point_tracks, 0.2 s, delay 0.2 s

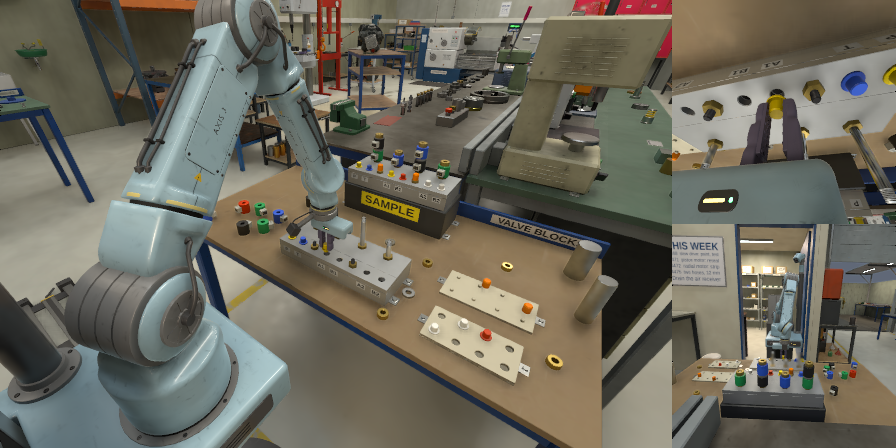R -31 51 806, 0 83 55, -81 -33 49, 14. Base. Camera 572, 0 -84 -55
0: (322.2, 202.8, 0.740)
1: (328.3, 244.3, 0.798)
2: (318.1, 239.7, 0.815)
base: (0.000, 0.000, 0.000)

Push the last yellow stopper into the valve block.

0: (322.7, 205.9, 0.744)
1: (326.6, 246.0, 0.805)
2: (320.7, 243.3, 0.815)
